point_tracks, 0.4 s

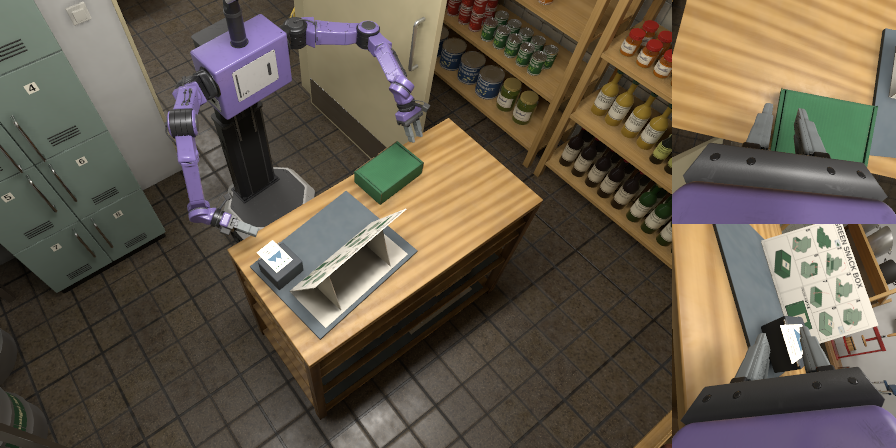R -297 28 1884, 93 35 12, 17 -14 -98, 44. L 310 -343 2023, 33 76 56, -75 57 -34, 32. Base. Camera 2583, -2 -53 -85
0: (221.8, 219.1, 1.870)
1: (253.1, 231.7, 1.915)
2: (253.5, 229.6, 1.853)
10: (406.5, 108.1, 1.957)
11: (409.5, 138.8, 2.015)
12: (418.8, 132.0, 2.032)
base: (0.000, 0.000, 0.000)

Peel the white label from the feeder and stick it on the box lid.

0: (216.2, 235.7, 1.853)
1: (249.5, 244.2, 1.896)
2: (249.8, 238.8, 1.837)
10: (406.6, 108.1, 1.957)
11: (409.5, 138.7, 2.015)
12: (418.8, 132.0, 2.032)
